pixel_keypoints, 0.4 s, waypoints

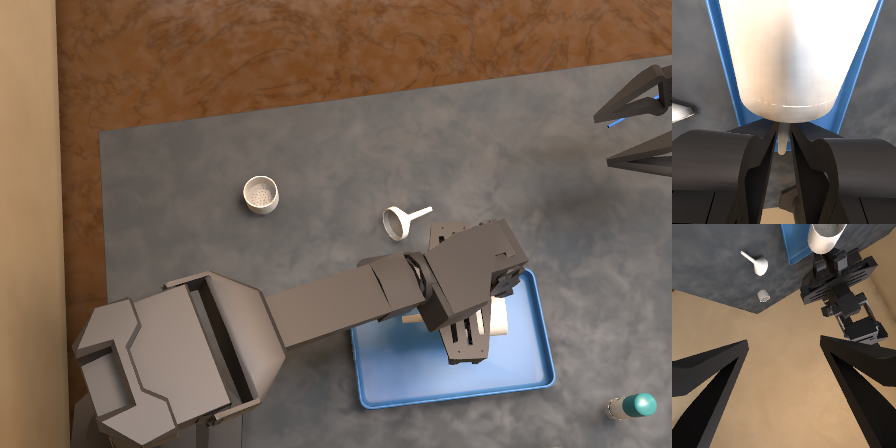R 283 -91 734, -92 22 31, -5 74 -67, 66. L 114 107 836, -16 41 90, 6 91 -40, 8. Camera 909, 0 -31 -95

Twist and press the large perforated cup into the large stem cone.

R881318500 L632614536590671531589647527
